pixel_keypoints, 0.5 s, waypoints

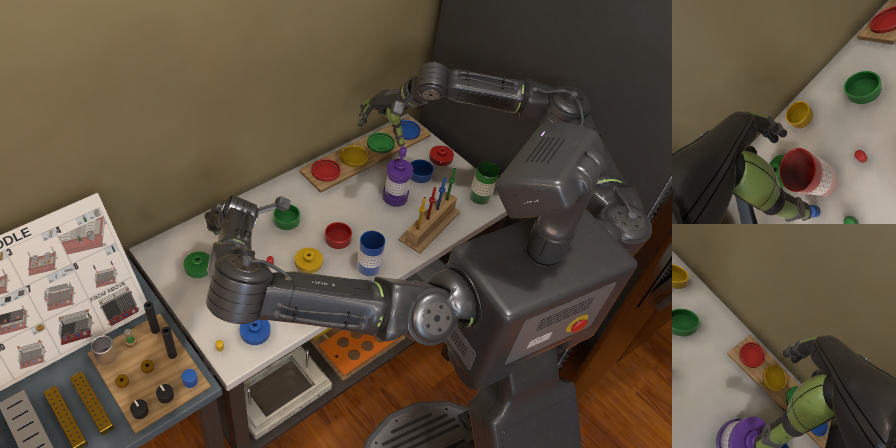R 111 -228 1634, -5 66 75, -77 -50 39, 96, tips 15 -12 123, 24 105 124, 6 106 125, -10 40 66, -21 39 59. L -231 33 1517, -5 65 75, 42 70 -58, 87, tips 15 4 125, 24 -98 125, 7 -98 125, -10 -40 66, -21 -39 60. Base. Camera 2148, 5 -66 -75

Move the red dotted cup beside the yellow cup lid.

R549301500t500500500i500500500m499500500r500500500l500500500 L396478513406553514393509510t500494500i500508500m500507500l500500500 B500500500
